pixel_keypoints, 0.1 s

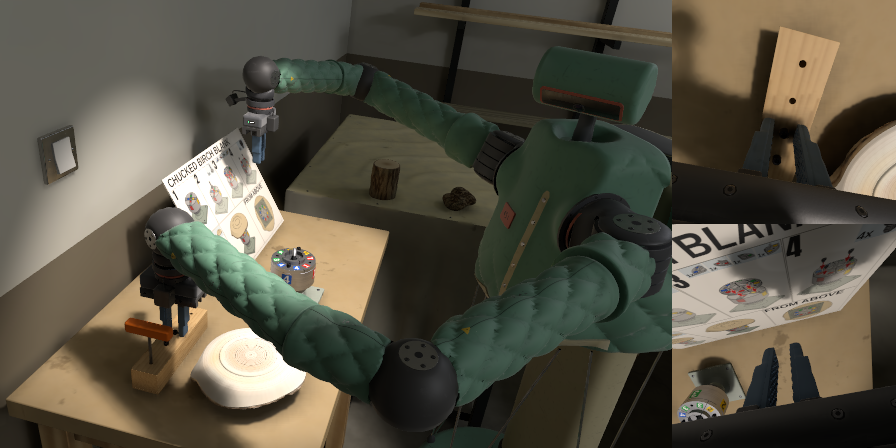R -199 -172 1406, -9 89 45, 24 -42 87, 14. L -310 200 1056, -10 89 45, 97 18 -15, 22. Camera 739, 10 -89 -45

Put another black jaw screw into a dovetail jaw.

L337574499345654501335651498
